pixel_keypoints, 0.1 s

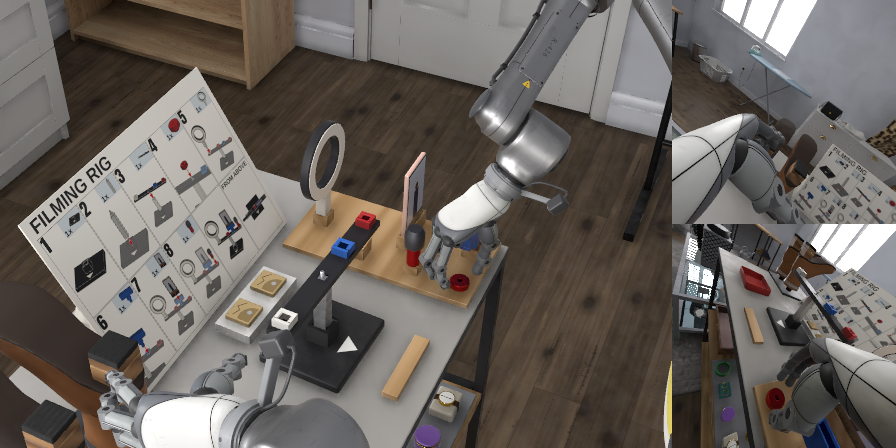R 190 74 1494, 0 76 65, -95 21 -24, 42, tips 14 22 134, 25 79 136, 7 80 135, -11 44 71. L -158 146 968, -15 -25 96, 97 -24 9, 104, tips 9 10 133, 25 -112 135, 6 -113 135, -11 -113 131. Base. Camera 1072, 0 -76 -65

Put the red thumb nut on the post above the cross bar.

R629489504638572503607583505t501505500i500494500m500495500r500500500 L340801500401697500280743500t500500500m500500500 B500500500
